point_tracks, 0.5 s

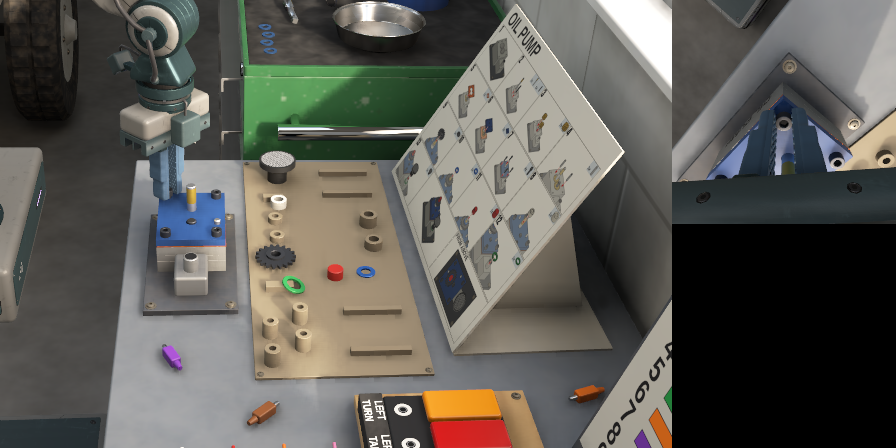R -216 -49 1365, -6 84 53, 61 -39 69, 12. Base. Camera 766, 5 -84 -53
0: (164.2, 100.6, 1.301)
1: (157.6, 189.7, 1.354)
2: (175.5, 180.5, 1.376)
base: (0.000, 0.000, 0.000)

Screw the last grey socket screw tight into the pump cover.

0: (164.0, 100.7, 1.300)
1: (159.1, 186.6, 1.361)
2: (174.0, 183.7, 1.369)
